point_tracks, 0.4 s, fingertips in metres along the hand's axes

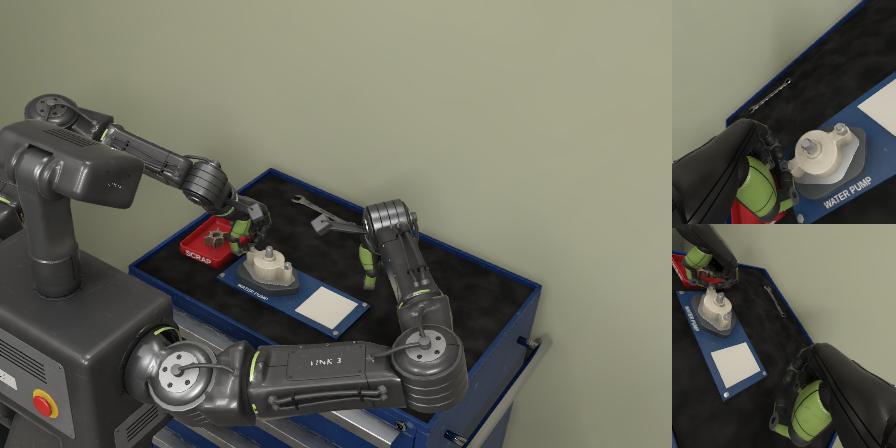R 57 94 1582, -6 81 58, 5 -58 81, 10, tips 17 29 107, 18 64 108, 6 44 74, -10 40 66, -21 39 60. L -167 47 1763, -6 81 58, -59 45 -68, 8, tips 18 -30 106, 18 -63 108, 6 -44 74, -10 -40 65, -21 -39 60. Base. Camera 2111, 6 -80 -59
0: (373.5, 221.2, 1.512)
1: (367.4, 282.5, 1.570)
2: (367.7, 271.7, 1.595)
3 thumb: (0.017, 0.029, 0.107)
4 index: (0.018, 0.064, 0.108)
5 middle: (0.006, 0.044, 0.074)
6 ring: (-0.010, 0.040, 0.066)
7 little: (-0.021, 0.039, 0.060)
10: (249.1, 196.2, 1.693)
11: (244.3, 250.8, 1.753)
12: (253.8, 244.0, 1.772)
13 thumb: (0.018, -0.030, 0.106)
14 index: (0.018, -0.063, 0.108)
15 middle: (0.006, -0.044, 0.074)
16 ring: (-0.010, -0.040, 0.065)
17 little: (-0.021, -0.039, 0.060)
base: (0.000, 0.000, 0.000)

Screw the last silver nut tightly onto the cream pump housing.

0: (373.9, 221.6, 1.512)
1: (367.9, 282.7, 1.570)
2: (368.2, 272.1, 1.594)
7 little: (-0.021, 0.040, 0.059)
10: (248.7, 196.8, 1.690)
11: (250.2, 250.9, 1.753)
12: (247.5, 244.4, 1.769)
13 thumb: (0.017, -0.035, 0.106)
14 index: (0.018, -0.058, 0.108)
16 ring: (-0.010, -0.040, 0.066)
